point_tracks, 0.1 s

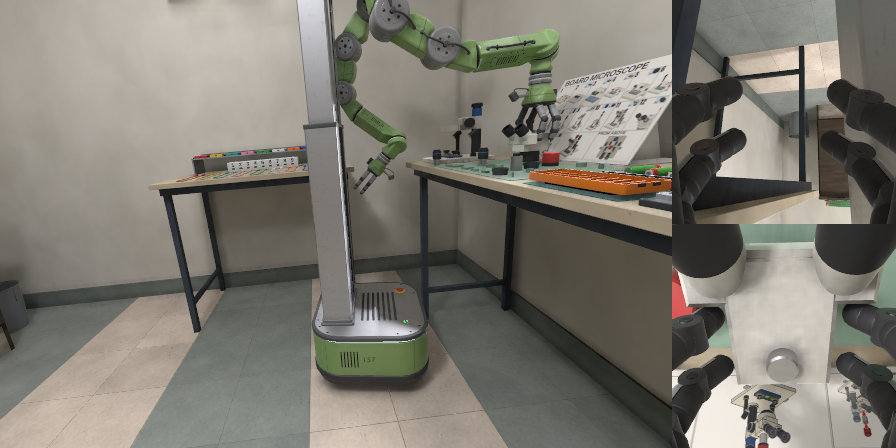R 628 -277 982, 8 96 26, -7 -25 97, 70, tips 18 -43 147, 18 43 147, -18 43 147, -18 -43 147. L 111 -165 1415, -59 73 35, -21 27 -94, 50, tips 18 33 147, 18 -33 147, -18 -33 147, -18 33 147. Base. Camera 943, -8 -96 -26
0: (537.8, 94.4, 0.951)
1: (544.7, 134.9, 0.938)
2: (525.0, 135.5, 1.025)
3: (0.018, -0.043, 0.147)
4: (0.018, 0.043, 0.147)
5: (-0.018, 0.043, 0.147)
6: (-0.018, -0.043, 0.147)
10: (376.4, 165.8, 1.374)
11: (358.4, 188.0, 1.383)
12: (360.6, 185.5, 1.448)
13: (0.018, 0.033, 0.147)
14: (0.018, -0.033, 0.147)
15: (-0.018, -0.033, 0.147)
16: (-0.018, 0.033, 0.147)
base: (0.000, 0.000, 0.000)

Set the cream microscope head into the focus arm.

0: (537.8, 94.5, 0.951)
1: (543.9, 135.0, 0.942)
2: (525.7, 135.5, 1.022)
3: (0.018, -0.037, 0.147)
4: (0.018, 0.037, 0.147)
5: (-0.018, 0.037, 0.147)
6: (-0.018, -0.037, 0.147)
10: (376.5, 165.8, 1.374)
11: (358.5, 188.0, 1.382)
12: (360.7, 185.5, 1.448)
